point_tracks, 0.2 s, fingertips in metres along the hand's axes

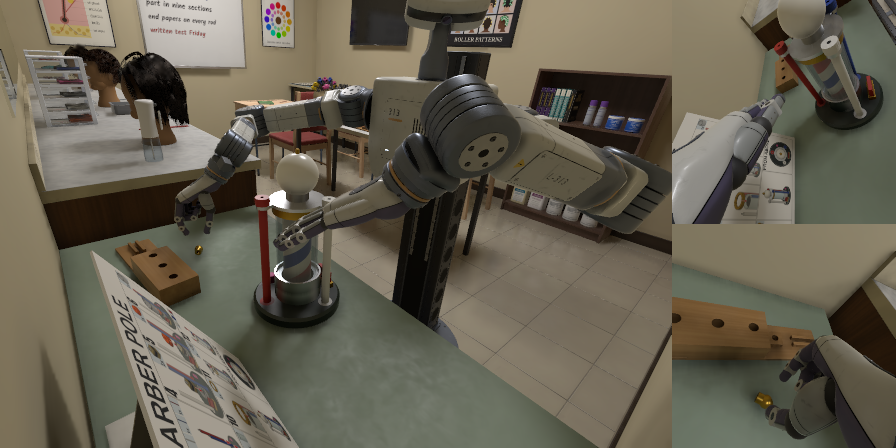R -348 14 861, -1 96 28, -97 6 -24, 19, tips 15 23 124, 15 71 125, 6 43 74, -10 40 66, -22 39 59. L 24 56 455, -4 90 43, 89 23 -40, 29, tips 56 -104 74, 27 -144 97, 4 -153 102, -18 -145 98, -40 -123 85. Base. Camera 470, 5 -90 -44
0: (189.8, 180.6, 0.827)
1: (203.5, 228.0, 0.865)
2: (186.9, 229.1, 0.856)
3 thumb: (0.015, 0.023, 0.124)
4 index: (0.015, 0.071, 0.125)
5 middle: (0.006, 0.043, 0.074)
6 ring: (-0.010, 0.040, 0.066)
7 little: (-0.022, 0.039, 0.059)
10: (360.1, 178.4, 0.404)
11: (370.6, 270.9, 0.446)
12: (336.6, 260.3, 0.465)
13 thumb: (0.056, -0.104, 0.074)
14 index: (0.027, -0.144, 0.097)
15 middle: (0.004, -0.153, 0.102)
16 ring: (-0.018, -0.145, 0.098)
17 little: (-0.040, -0.123, 0.085)
base: (0.000, 0.000, 0.000)

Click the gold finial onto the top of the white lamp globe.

0: (191.4, 187.2, 0.835)
1: (204.7, 234.1, 0.872)
2: (188.1, 235.1, 0.863)
7 little: (-0.021, 0.040, 0.059)
10: (360.1, 178.2, 0.404)
11: (370.6, 270.8, 0.446)
12: (336.4, 260.1, 0.465)
13 thumb: (0.056, -0.105, 0.075)
14 index: (0.026, -0.144, 0.097)
15 middle: (0.005, -0.153, 0.102)
